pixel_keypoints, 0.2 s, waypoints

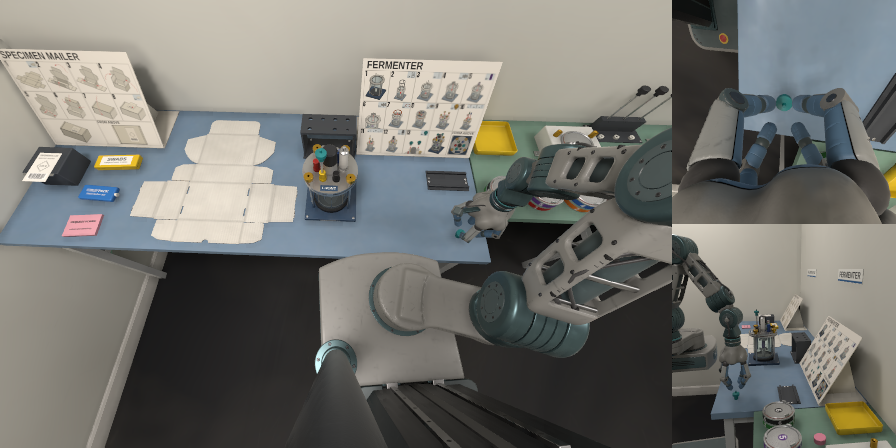R 396 11 741, 0 40 91, 59 -73 33, 37, tips 0 -28 158, 28 0 157, 0 28 157, -28 0 157. Base. Camera 754, 0 -40 -92

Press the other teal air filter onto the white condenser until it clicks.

R645487559620524549628500552t500500500i499500499m500500500r501500500 B500500500
